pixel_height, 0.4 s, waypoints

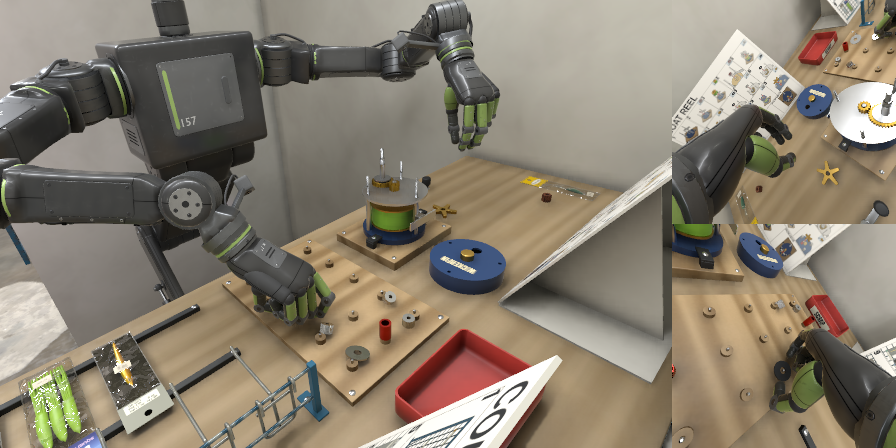R -87 394 427, 0 100 1, 97 0 -24, 26, tips 16 19 107, 16 75 108, 6 43 74, -10 40 66, -22 39 60. L 219 236 708, 1 100 1, -29 -1 96, 20, tips 15 -29 124, 24 -64 125, 6 -64 125, -10 -40 66, -21 -39 60. Base. Camera 408, -3 49 87, 100 7 0

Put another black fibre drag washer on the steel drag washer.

R294318010500500500495t500505500i500495500m500500500r500500500l500500500 L460139172500500501501t499500500i500500500m500500500r500500499l500500500 B500500500
